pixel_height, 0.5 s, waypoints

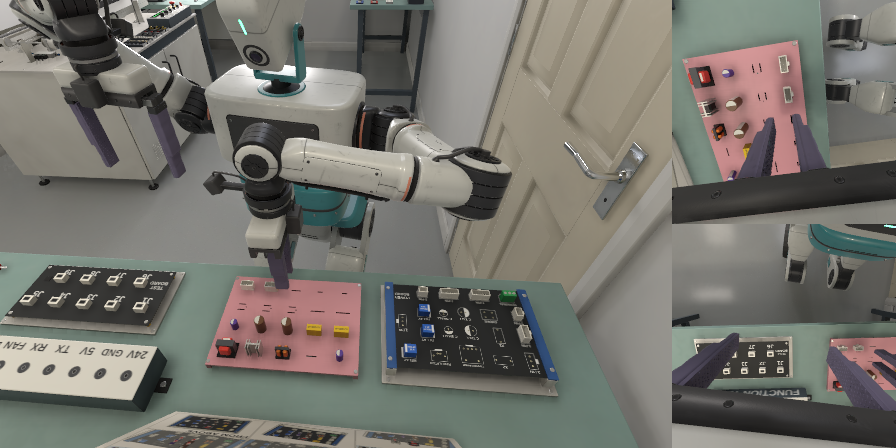R -345 342 524, 0 100 0, 97 0 -25, 128. L -102 506 403, 0 100 0, 8 0 100, 25. Base. Camera 583, -1 69 73, 100 1 0

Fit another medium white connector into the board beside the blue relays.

R142162241500500500500 L244274055500500501500 B500500500
